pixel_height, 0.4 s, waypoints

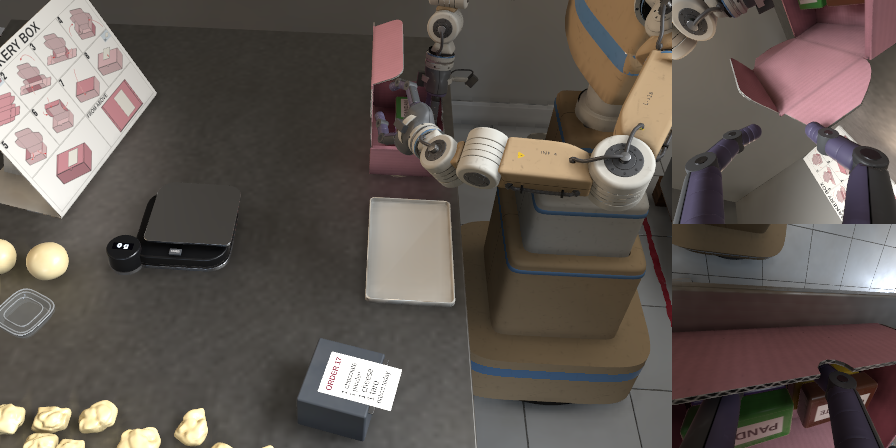R 218 1098 1335, -8 95 -30, -2 -30 -95, 0, tips 0 -1 142, 0 8 146. L 110 893 1166, -35 21 91, -40 85 -35, 44, tips 0 30 146, 0 -31 147. Base. Camera 1114, 1 72 69, 100 -2 0

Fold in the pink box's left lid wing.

R427132010501500500500t500519488i500462474 L379124210507490468499t500500500i500500500 B500500500
